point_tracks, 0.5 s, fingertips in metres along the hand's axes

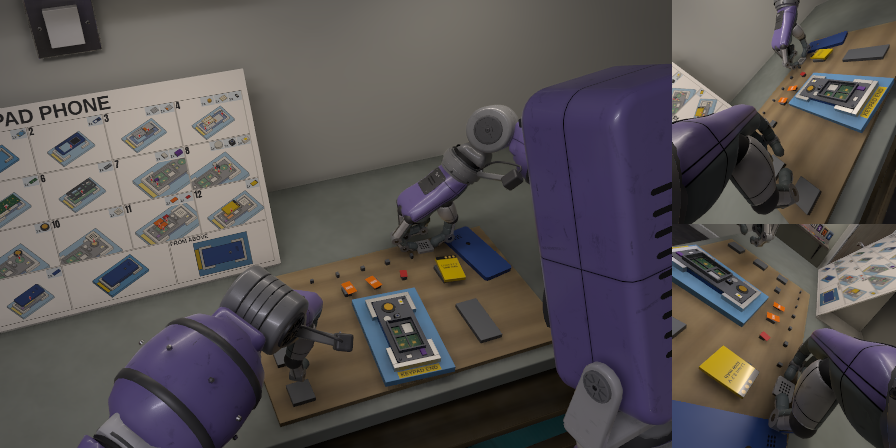R 138 39 1150, 3 77 63, -97 18 -17, 10, tips 17 28 107, 18 64 108, 6 43 68, -10 41 61. L -41 172 923, 0 77 63, -16 62 -76, 9, tips 18 -29 107, 18 -64 108, 6 -43 74, -10 -40 66. Base. Camera 761, 0 -78 -63
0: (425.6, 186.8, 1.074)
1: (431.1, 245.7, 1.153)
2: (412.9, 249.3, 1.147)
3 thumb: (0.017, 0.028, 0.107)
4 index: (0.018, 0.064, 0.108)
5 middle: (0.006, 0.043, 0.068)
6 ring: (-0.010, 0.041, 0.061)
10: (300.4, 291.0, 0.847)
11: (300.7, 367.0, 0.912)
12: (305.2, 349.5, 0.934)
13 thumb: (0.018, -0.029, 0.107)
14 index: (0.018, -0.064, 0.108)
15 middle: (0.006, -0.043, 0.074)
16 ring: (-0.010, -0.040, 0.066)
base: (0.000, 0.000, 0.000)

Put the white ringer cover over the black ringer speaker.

0: (425.1, 172.1, 1.045)
1: (427.5, 234.1, 1.123)
2: (415.3, 236.5, 1.120)
3 thumb: (0.017, 0.030, 0.106)
4 index: (0.018, 0.061, 0.107)
10: (300.4, 290.9, 0.847)
11: (300.7, 366.9, 0.912)
12: (305.2, 349.5, 0.934)
14 index: (0.018, -0.063, 0.108)
